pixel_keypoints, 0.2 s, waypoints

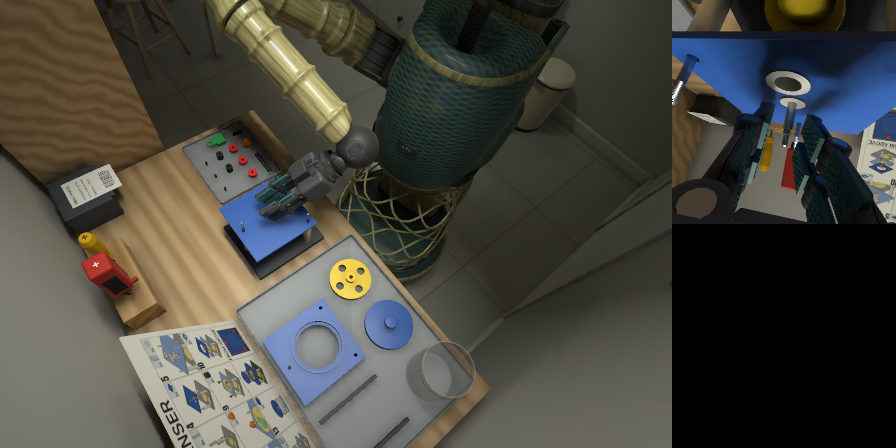R -144 -42 840, -81 49 32, 31 83 -46, 30. Camera 879, 9 -47 -88

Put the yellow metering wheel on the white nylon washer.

R478417471430447473437475473
